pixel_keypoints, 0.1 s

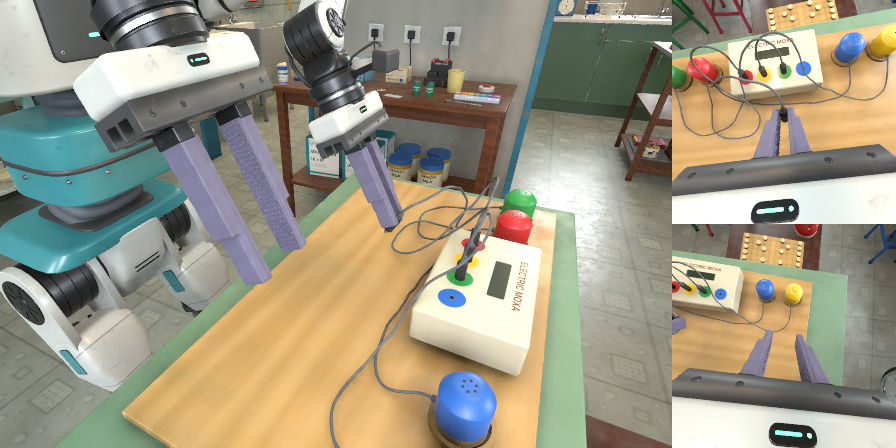R -54 23 325, 39 87 30, -47 47 -75, 40. L 79 -14 561, 41 86 29, -47 47 -75, 14. Base. Camera 1204, -1 -85 -53

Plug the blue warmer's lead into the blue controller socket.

R365337499455515500413571500 L508398435554518422559508406 B500500500
